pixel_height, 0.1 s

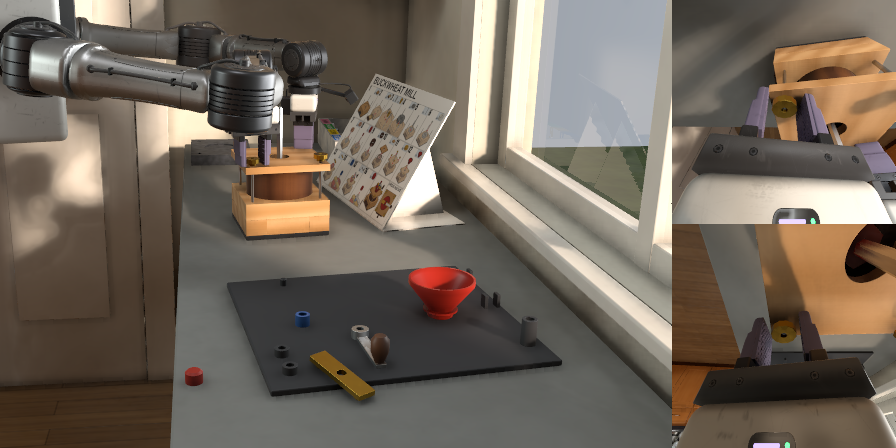R -155 400 1699, 0 100 0, 91 0 42, 36. L -61 399 1869, 0 100 0, -2 0 -100, 37. Base. Camera 563, 1 30 95, 100 -2 0

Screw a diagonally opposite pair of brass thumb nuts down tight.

R251157164500495500500 L303140164500496500500 B500500500
